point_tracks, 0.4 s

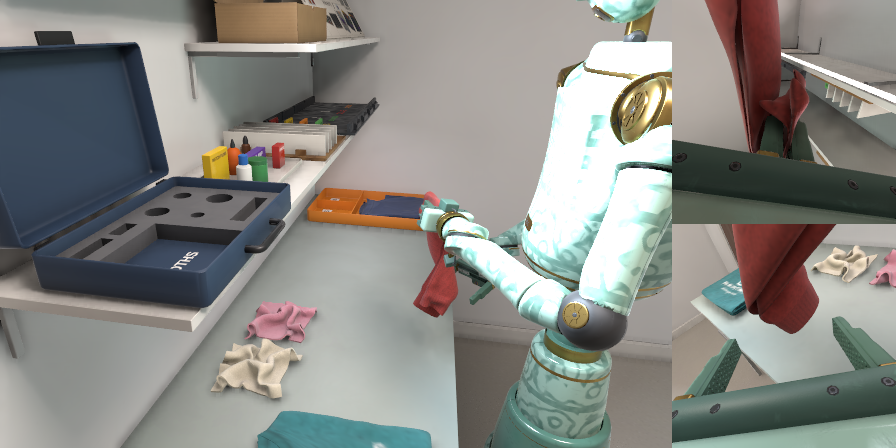R 315 173 1223, -75 53 -40, -61 -30 73, 101. L 228 -44 1131, -16 -37 91, -97 -10 -21, 4. Base. Camera 1606, 0 -92 -38
0: (483.9, 263.5, 1.271)
1: (474.6, 299.0, 1.178)
2: (437.6, 280.2, 1.267)
10: (448.4, 223.3, 1.021)
11: (424.7, 204.3, 1.128)
12: (434.1, 205.4, 1.133)
base: (0.000, 0.000, 0.000)

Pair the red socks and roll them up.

0: (472.8, 268.4, 1.245)
1: (462.5, 305.2, 1.152)
2: (425.5, 285.6, 1.240)
10: (448.2, 223.3, 1.021)
11: (425.2, 204.4, 1.129)
12: (433.0, 205.3, 1.133)
